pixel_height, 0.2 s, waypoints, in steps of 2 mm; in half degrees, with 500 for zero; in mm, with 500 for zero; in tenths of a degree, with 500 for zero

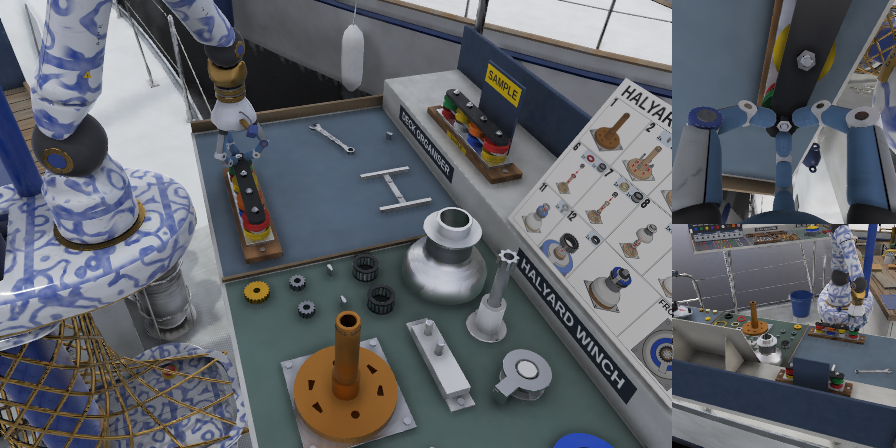R -205 642 944, 0 100 0, -100 0 -5, 20, tips 0 -18 133, 16 9 133, -16 9 133. Base. Camera 1577, 1 66 75, 100 -1 0

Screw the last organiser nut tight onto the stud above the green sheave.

R238158468501507500491t500505500i495497500m505498500 B500500500
